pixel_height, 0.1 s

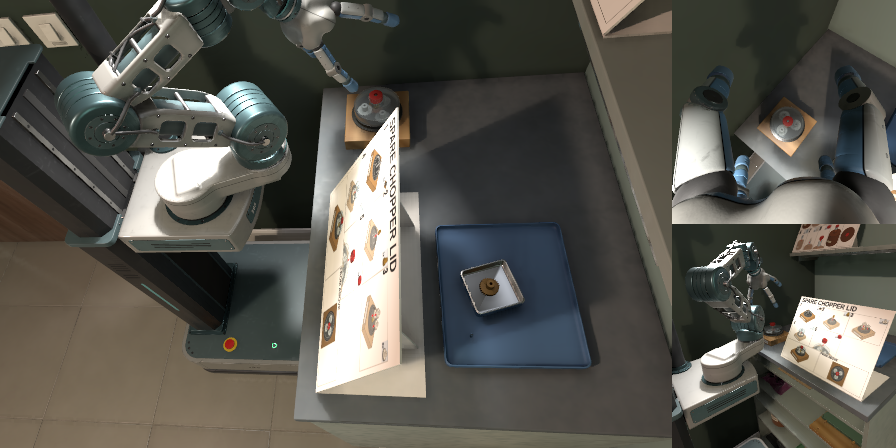R -50 559 722, 54 75 38, -2 46 -89, 160, tips 0 -93 157, 94 0 158, 0 93 157, -93 0 158. Base. Camera 828, -11 86 49, 99 13 0

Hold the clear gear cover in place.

done
